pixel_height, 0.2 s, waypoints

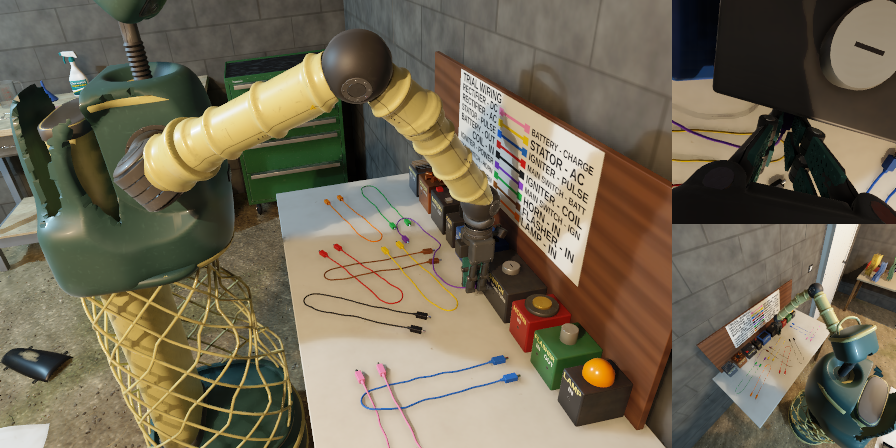R 278 793 996, -1 100 0, 17 0 -99, 13. Base. Camera 850, -4 51 86, 100 9 0

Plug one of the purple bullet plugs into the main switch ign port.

R476281057500500499487
